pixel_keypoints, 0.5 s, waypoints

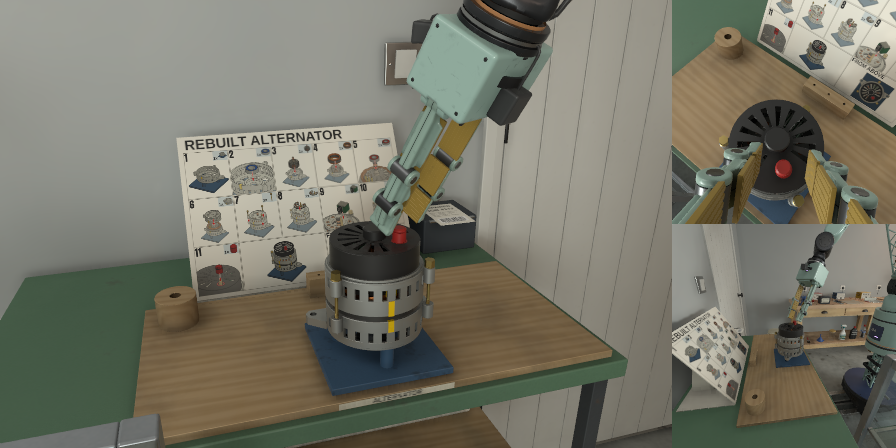R 86 -21 693, -32 71 63, 71 -26 65, 50. Camera 470, -2 -93 -36

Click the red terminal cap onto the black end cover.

R631270417565412423601396428
